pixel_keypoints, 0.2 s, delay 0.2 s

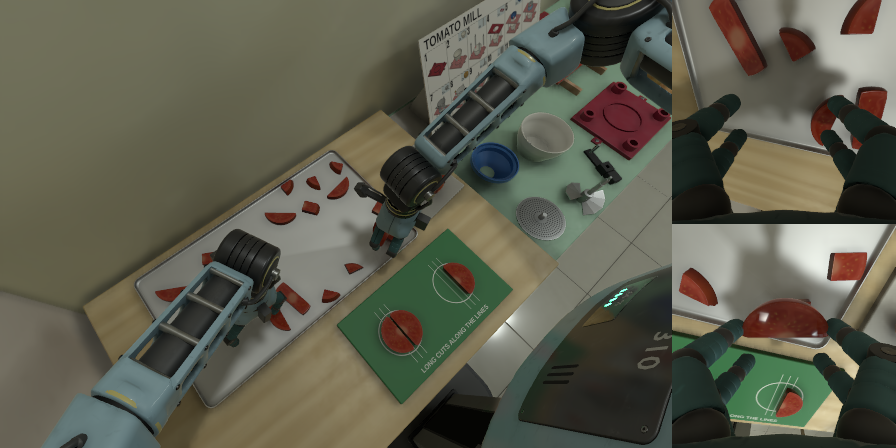R 119 20 697, 4 41 91, 52 -79 33, 67, tips 19 -41 131, 19 43 131, -19 37 131, -19 -37 131. L -159 171 621, -20 56 81, 70 -50 51, 75, tips 18 45 131, 19 -45 131, -19 -45 131, -19 44 131. Base. Camera 1554, 2 -43 -90

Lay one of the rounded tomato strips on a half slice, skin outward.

R607536470609576486595526476t500503500i500495500m500500500r500500500 L332582532362580535347648547t500500500i500500500m500500500r500500500 B500500500
